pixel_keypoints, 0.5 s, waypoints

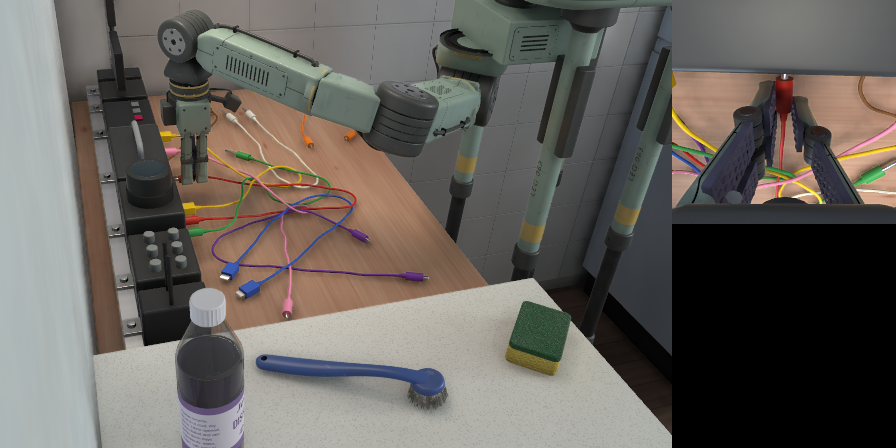R -251 -93 1277, -7 82 56, -35 -55 76, 12. Base. Camera 714, 7 -83 -56

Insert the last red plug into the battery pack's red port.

R348328497353424501350416494 B500500500
